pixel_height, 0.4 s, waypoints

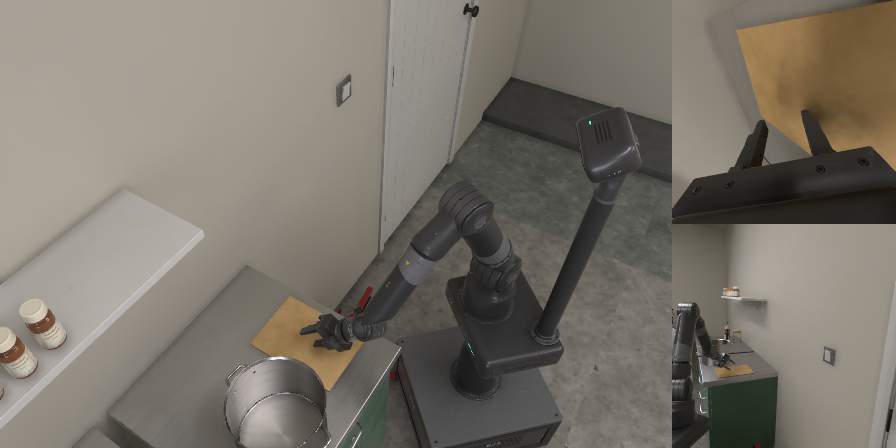R -111 1407 862, -72 64 26, 60 77 -21, 49. Camera 1453, -2 73 68, 100 3 0

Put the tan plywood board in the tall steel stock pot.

R310338037
